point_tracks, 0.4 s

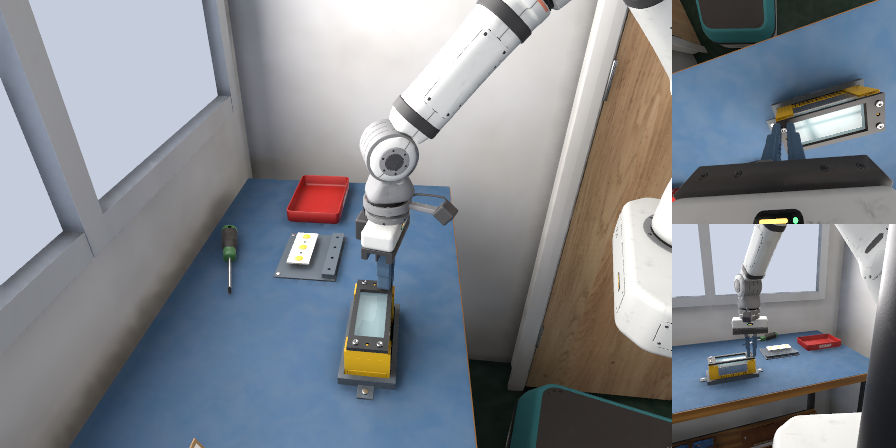R 80 88 768, 4 84 54, -35 52 -78, 8. Camera 1371, -3 -84 -54
0: (386.1, 214.0, 0.703)
1: (387.0, 272.1, 0.779)
2: (382.4, 282.5, 0.757)

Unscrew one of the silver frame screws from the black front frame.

0: (385.6, 213.9, 0.703)
1: (393.7, 271.6, 0.779)
2: (374.8, 283.0, 0.757)
